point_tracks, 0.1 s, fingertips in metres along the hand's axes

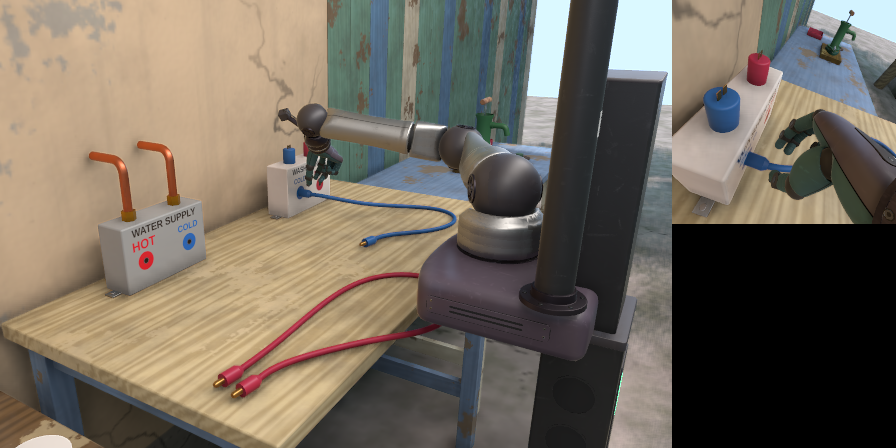R -58 -122 1553, -27 81 53, 55 -32 77, 28, tips 15 25 125, 24 68 125, 6 68 125, -10 40 66, -21 39 60. Base. Camera 521, 0 -94 -34
0: (324.8, 138.8, 1.490)
1: (308.1, 180.3, 1.535)
2: (318.5, 175.7, 1.572)
3 thumb: (0.015, 0.025, 0.125)
4 index: (0.024, 0.068, 0.125)
5 middle: (0.006, 0.068, 0.125)
6 ring: (-0.010, 0.040, 0.066)
7 little: (-0.021, 0.039, 0.060)
base: (0.000, 0.000, 0.000)

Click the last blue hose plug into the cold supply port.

0: (342.2, 132.4, 1.459)
1: (324.7, 176.0, 1.494)
2: (331.7, 170.9, 1.536)
3 thumb: (0.014, 0.025, 0.124)
5 middle: (0.007, 0.069, 0.125)
6 ring: (-0.010, 0.041, 0.065)
